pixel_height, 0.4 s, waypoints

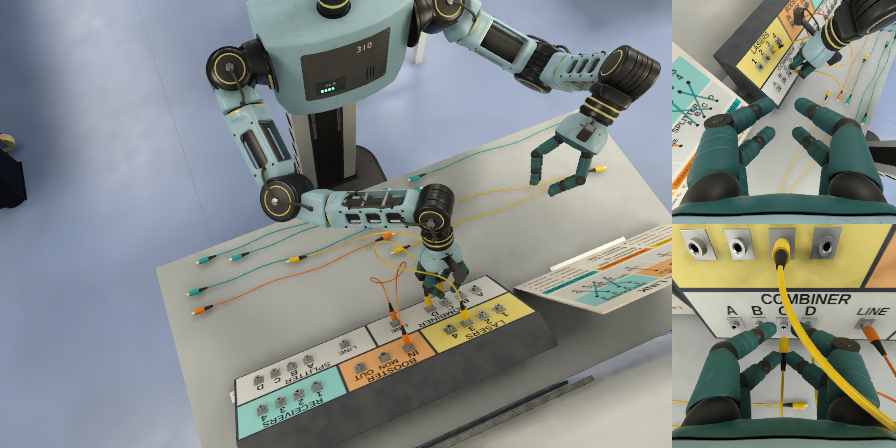R 200 960 266, 20 89 -40, -92 2 -39, 14, tips 19 -15 131, 19 15 131, -19 9 129, -19 -10 129. L 372 776 411, -44 71 -56, -78 0 62, 20, tips 19 18 131, 19 -18 131, -19 -18 131, -19 18 131. Base. Camera 1075, -3 92 39, 100 3 0

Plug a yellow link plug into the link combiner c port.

R443288109500500501501t500500500i500500500m500490495r499510496 L545182299500500500499i500501500m500501500r500499500 B500500500
